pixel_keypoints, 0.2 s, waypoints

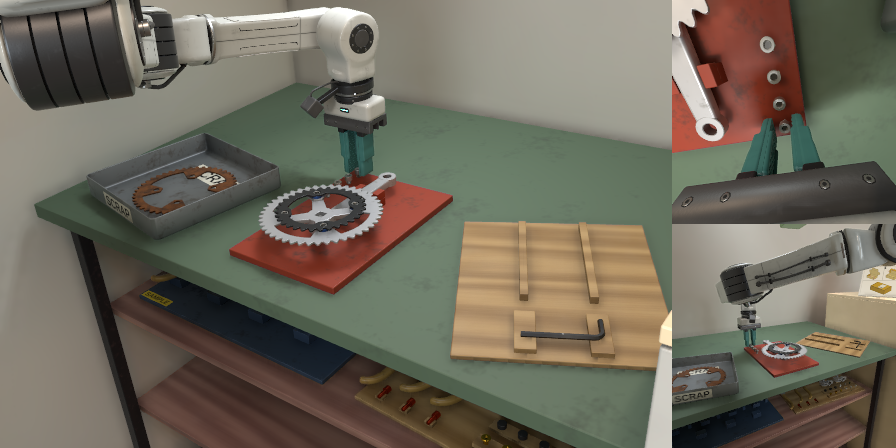R 38 -100 1292, 8 87 48, -78 -24 58, 20. Base. Camera 575, -9 -87 -48

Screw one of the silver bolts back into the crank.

R516313501 B500500500
